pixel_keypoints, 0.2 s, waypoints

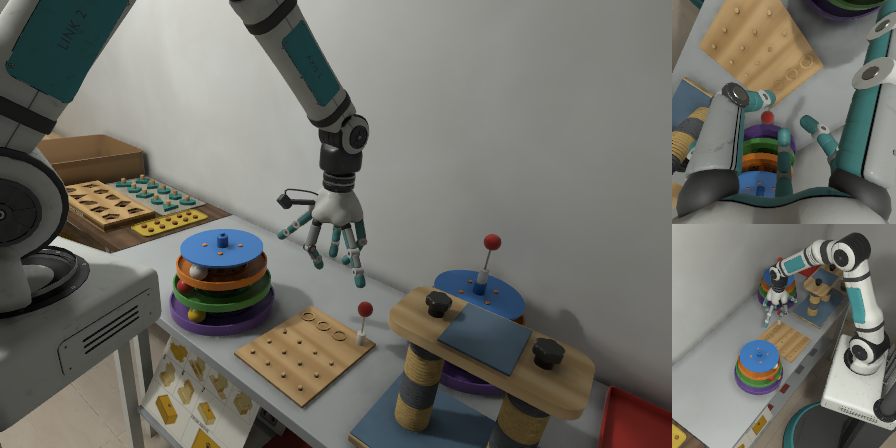R -10 68 806, -10 91 41, 71 -22 67, 44, tips 0 -30 147, 113 -37 129, 18 24 146, -18 24 146, -112 -37 130. Base. Camera 583, 9 -91 -40

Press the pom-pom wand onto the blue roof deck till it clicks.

R524489494505580492529563497t500500500i500501500m500500500r501500500l500500500
